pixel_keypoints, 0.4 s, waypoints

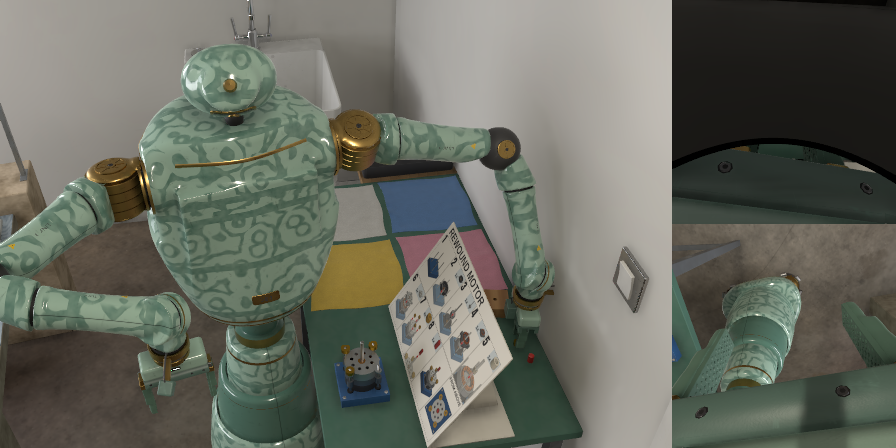R -279 314 1300, 3 77 64, -94 23 -24, 98. L 439 271 1711, 1 78 63, -4 63 -78, 30. Base. Camera 1335, -2 -77 -63

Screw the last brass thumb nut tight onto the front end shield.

R336691500 L687620506681684506678661505 B500500500
